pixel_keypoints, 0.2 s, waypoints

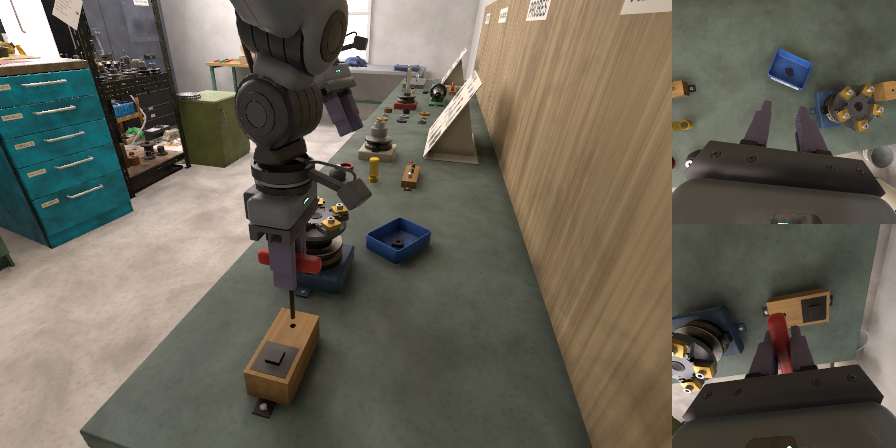R -61 63 457, -2 87 49, -27 47 -84, 21. L 30 -204 734, 41 89 19, -56 41 -72, 36. Base. Camera 424, 1 -87 -50

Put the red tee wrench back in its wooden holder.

R448444498456564479450577518 L490271500 B500500500
